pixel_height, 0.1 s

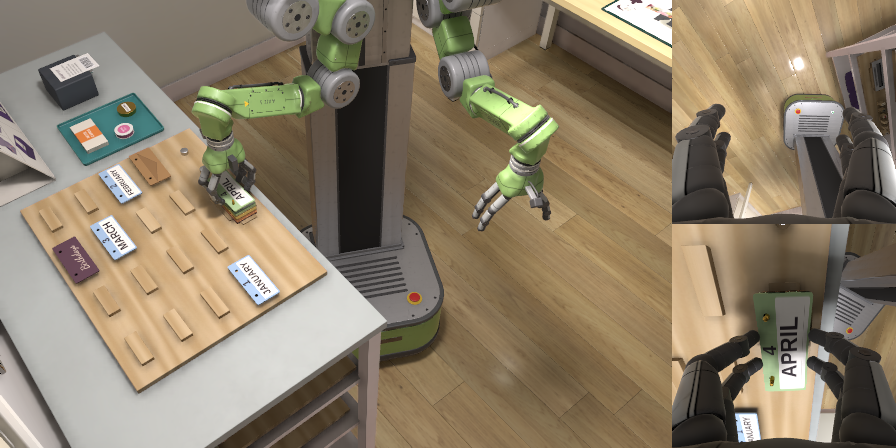R -274 1219 1155, 0 100 0, 79 0 61, 54, tips 18 -34 146, 18 35 147, -18 36 147, -18 -34 147. L 364 1187 1035, 0 100 0, -98 0 -20, 126, tips 18 74 147, 18 -74 147, -18 -74 147, -18 74 147. Base. Camera 1285, -1 76 65, 100 2 0

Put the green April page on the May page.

R229189060500500500485t500502501i500497500m500498500r500503500 L510214098 B500500500
